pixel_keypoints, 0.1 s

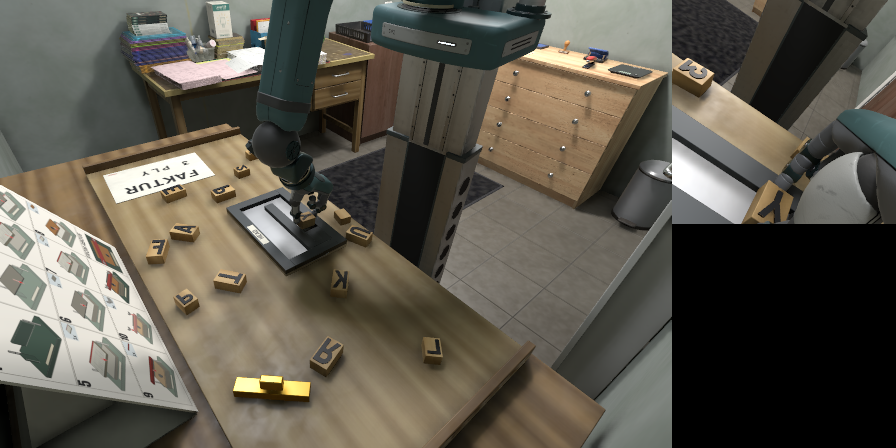R -63 -19 804, -23 72 66, 79 -26 56, 18, tips 14 23 125, 16 68 125, 6 45 64. Camera 534, 4 -79 -62

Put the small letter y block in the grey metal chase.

R477424492465490507473486495t501509498i501493498m500500500
